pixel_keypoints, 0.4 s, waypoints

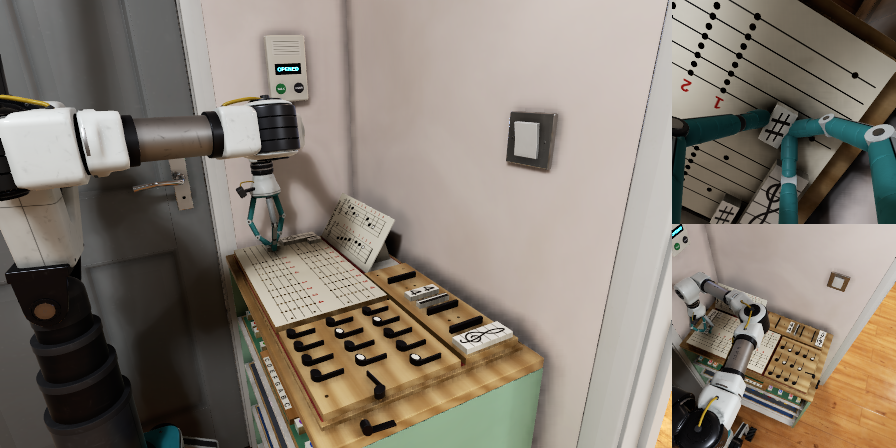R -180 59 1121, 8 96 28, -40 -23 89, 13, tips 0 -20 199, 5 8 196, -4 8 196. Base. Camera 1249, -5 -94 -34

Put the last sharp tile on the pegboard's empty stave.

R430470501437533507435530496t500509497i496495498m504494498 B500500500
